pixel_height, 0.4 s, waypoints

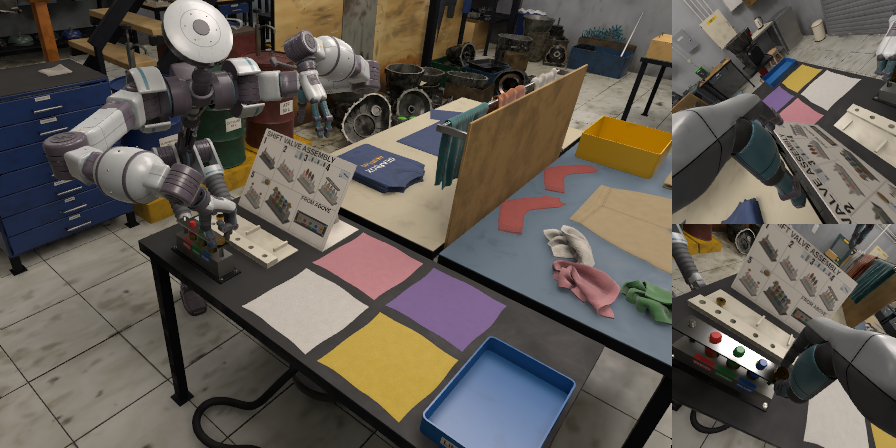R -290 809 1179, 0 100 0, 65 0 76, 12, tips 20 36 153, 23 82 156, 9 55 88. L -50 597 1546, 0 100 0, -54 0 84, 119, tips 22 14 152, 30 -130 154, 6 -130 154. Base. Camera 941, 3 53 85, 100 -5 0

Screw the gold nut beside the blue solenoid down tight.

R219237132500500500494t482505500i518494500m500500500 L310124344 B500500500
